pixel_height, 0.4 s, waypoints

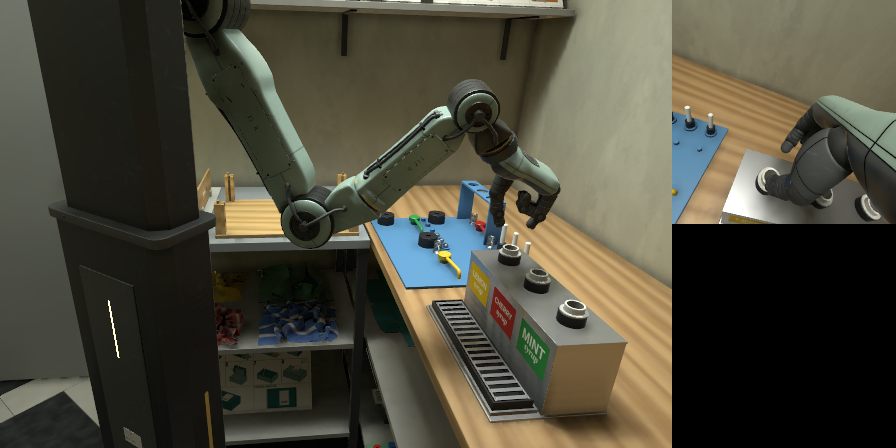R 351 309 822, 3 97 24, 100 -1 -6, 23, tips 21 27 149, 19 86 150, 8 53 79, -13 50 70. Base. Camera 533, 1 37 93, 100 -3 0

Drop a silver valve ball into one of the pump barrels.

R518200262472501497501t499499500i500500500m500499510r500498509 B500500500
